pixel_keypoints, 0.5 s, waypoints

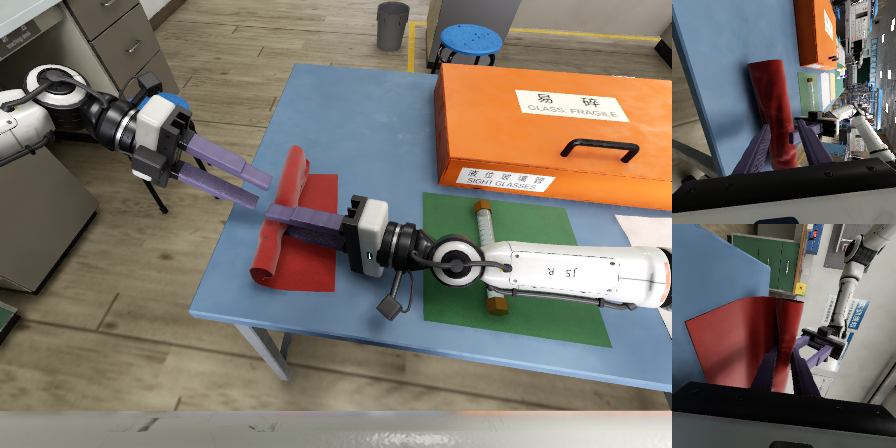R -88 -7 480, -93 -20 30, -13 -58 -80, 24. L -124 -51 484, 84 41 36, 52 -43 -74, 50. Base. Head 0 55. Camera 458, 0 -57 -82

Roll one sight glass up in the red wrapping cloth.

R516517498446502494439481507 L341393500 B500500500
